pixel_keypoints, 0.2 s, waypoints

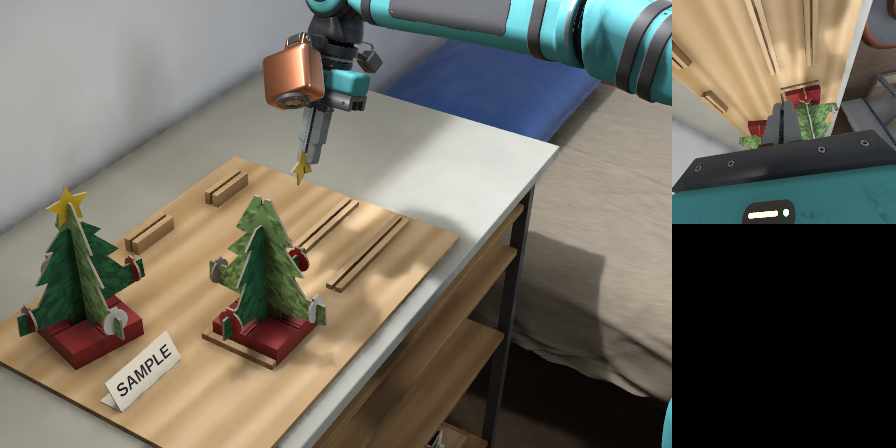R -36 -95 1293, -21 94 25, 85 31 -43, 3. Camera 842, 1 -82 -57

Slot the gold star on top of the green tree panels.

R461247404446383422457388423
